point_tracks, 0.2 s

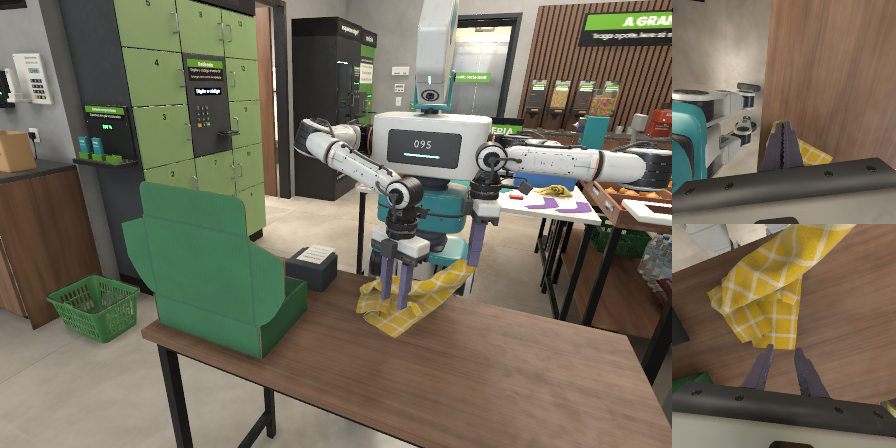R 136 176 851, -3 93 37, 64 30 -71, 39. L 341 91 904, -2 93 36, -13 36 -92, 2. Base. Camera 558, 2 -93 -36
0: (397.5, 252.0, 0.807)
1: (383.5, 292.4, 0.872)
2: (402.6, 303.7, 0.830)
10: (479.4, 214.1, 0.861)
11: (472.5, 261.4, 0.894)
12: (470.6, 257.3, 0.915)
base: (0.000, 0.000, 0.000)

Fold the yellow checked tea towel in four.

0: (399.9, 262.7, 0.797)
1: (385.4, 303.4, 0.860)
2: (405.9, 314.6, 0.820)
10: (479.6, 214.0, 0.860)
11: (472.6, 261.2, 0.894)
12: (470.7, 257.2, 0.914)
